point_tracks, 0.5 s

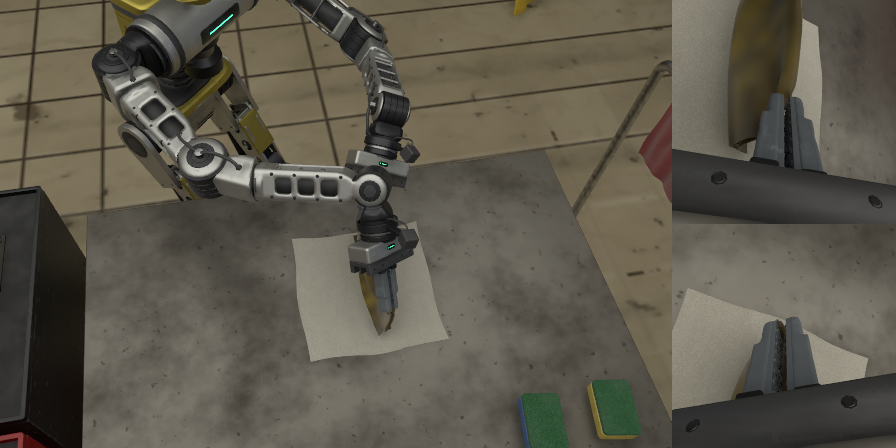R 91 137 1102, 15 95 26, -71 29 -64, 6. L 54 -9 1199, -23 97 5, -90 -20 -38, 3. Camera 1986, 2 -54 -84
0: (378.4, 236.4, 1.071)
1: (392.4, 299.6, 1.110)
2: (382.7, 305.0, 1.094)
10: (378.6, 155.6, 1.194)
11: (358.3, 216.8, 1.195)
12: (369.1, 219.2, 1.203)

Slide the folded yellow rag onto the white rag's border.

0: (394.0, 242.9, 1.105)
1: (419.0, 301.1, 1.140)
2: (409.6, 307.6, 1.127)
10: (396.5, 159.8, 1.215)
11: (382.8, 221.6, 1.225)
12: (395.2, 222.6, 1.232)
